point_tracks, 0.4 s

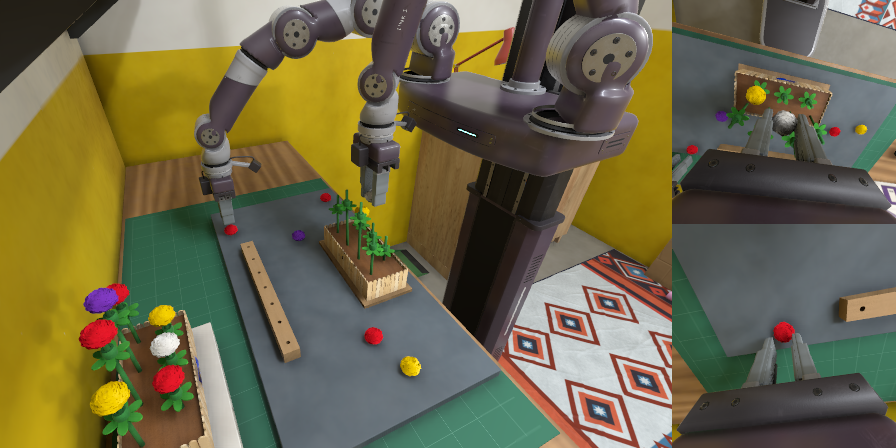R -281 -21 895, -1 82 57, 43 52 -74, 24. L 77 -61 722, 2 83 56, 46 49 -74, 33. Base. Camera 564, 0 -82 -57
0: (217.7, 172.8, 0.827)
1: (224.5, 210.7, 0.911)
2: (227.8, 219.3, 0.879)
10: (374.9, 138.2, 0.655)
11: (379.0, 199.4, 0.703)
12: (365.5, 188.6, 0.742)
base: (0.000, 0.000, 0.000)

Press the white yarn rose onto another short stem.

0: (217.7, 172.8, 0.827)
1: (224.5, 210.7, 0.912)
2: (227.9, 219.3, 0.879)
10: (374.8, 152.8, 0.672)
11: (373.9, 207.9, 0.732)
12: (369.2, 203.5, 0.747)
